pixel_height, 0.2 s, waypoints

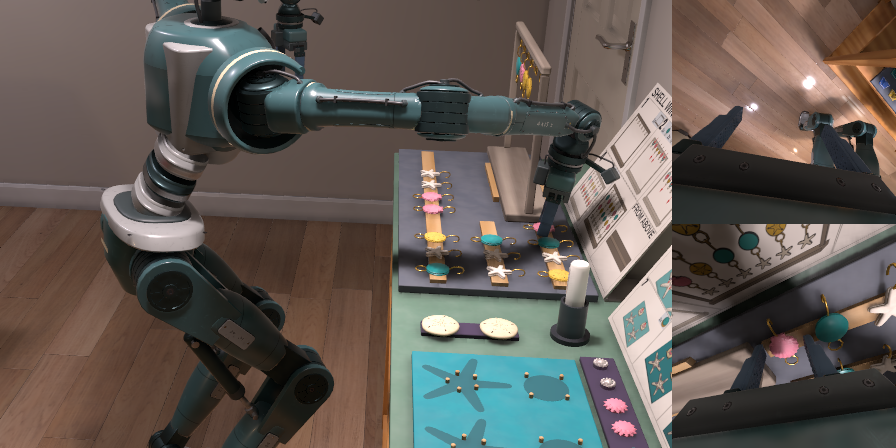R 408 683 1531, -16 99 7, -27 3 -96, 53. L -103 591 2212, 0 100 0, 42 0 -91, 110. Base. Camera 722, 1 41 91, 100 -2 0

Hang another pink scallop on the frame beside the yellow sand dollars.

R544223036 L289074130 B500500500
